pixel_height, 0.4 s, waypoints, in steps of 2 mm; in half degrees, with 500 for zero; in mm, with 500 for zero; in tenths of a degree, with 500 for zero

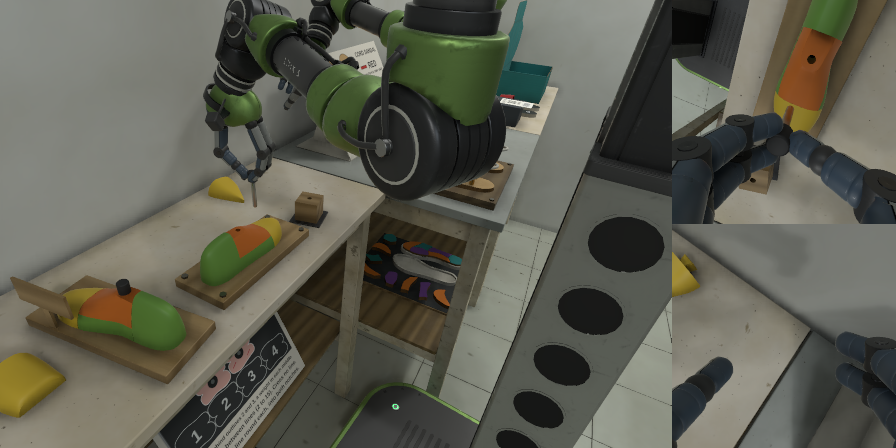R -107 289 1046, -50 86 11, -16 -21 96, 70, tips 0 -44 146, 12 43 147, -12 43 147. L -133 316 651, 17 98 -2, -95 17 25, 4, tips 0 11 144, 12 -9 146, -12 -10 146. Base. Camera 1312, 3 54 84, 100 -5 0

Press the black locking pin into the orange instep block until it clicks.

R286094511500500500501t500500500i500500500m500501500 L229189490499470502496t500473484i500522489m500523488 B501500500
